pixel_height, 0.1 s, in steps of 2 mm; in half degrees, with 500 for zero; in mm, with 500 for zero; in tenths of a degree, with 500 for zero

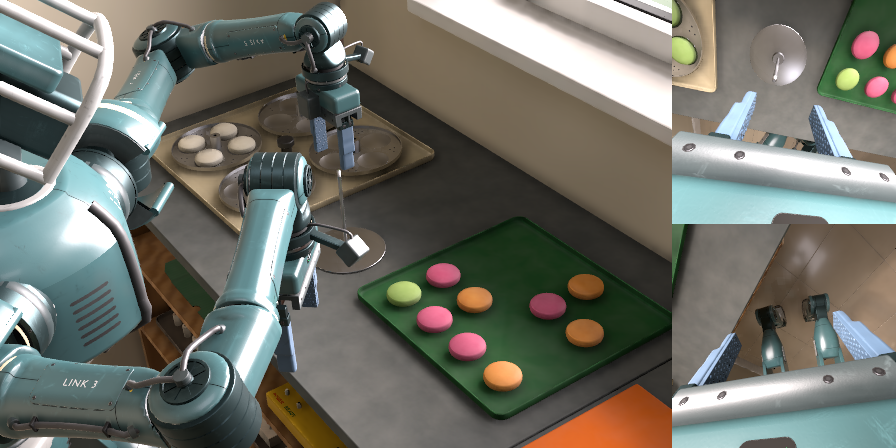R -118 830 1025, 0 100 0, -19 0 -98, 110. L -80 858 1488, 0 100 0, 55 0 -83, 64. Base. Camera 1824, -5 55 83, 100 9 0

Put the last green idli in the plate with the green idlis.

R297328497 L351166479499518499500 B500500500
